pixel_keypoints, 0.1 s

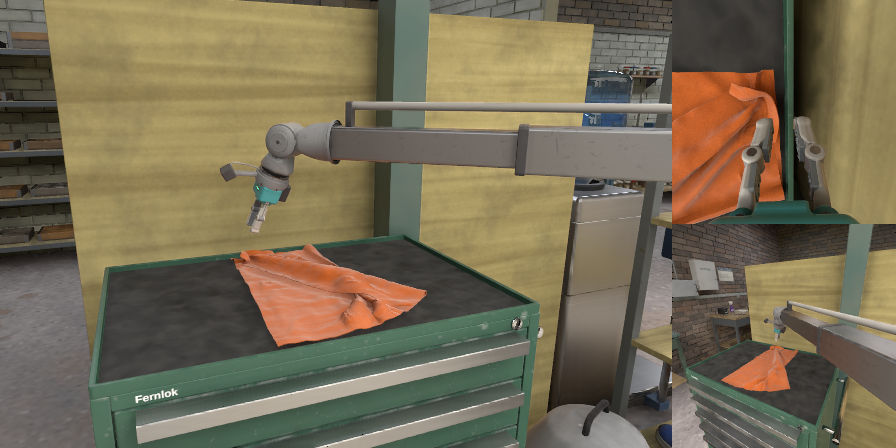R -174 0 1062, -40 84 37, -38 -52 76, 18. Camera 1306, 0 -97 -25

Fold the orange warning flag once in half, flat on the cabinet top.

R441427490427511487420496491
